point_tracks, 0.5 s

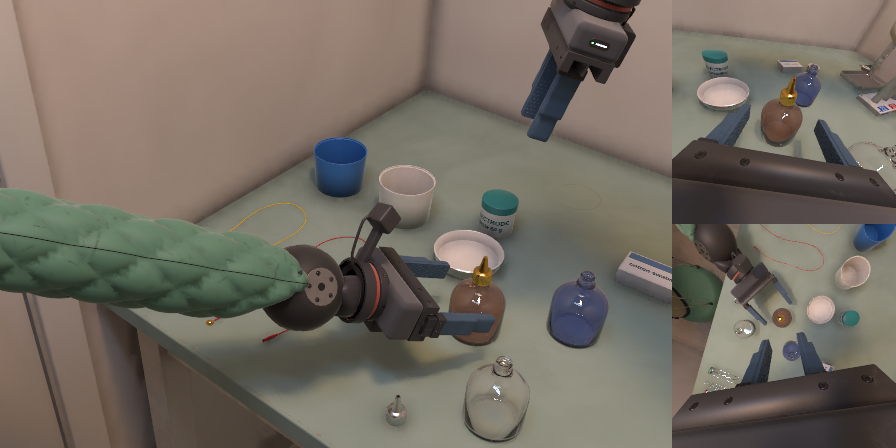R 206 -109 799, -28 77 57, 6 -58 81, 36. L 142 82 906, 85 8 51, 39 55 -74, 90. Camera 660, 3 -81 -59
0: (592.5, 7.1, 0.731)
1: (541.2, 129.5, 0.777)
2: (533.0, 103.7, 0.822)
10: (371.8, 290.2, 0.845)
11: (483.3, 324.9, 0.866)
12: (434.9, 266.3, 0.947)

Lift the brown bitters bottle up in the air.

0: (592.2, 7.2, 0.731)
1: (540.9, 129.6, 0.777)
2: (532.8, 103.8, 0.823)
10: (392.2, 315.4, 0.877)
11: (502.4, 339.6, 0.896)
12: (452.2, 281.8, 0.976)
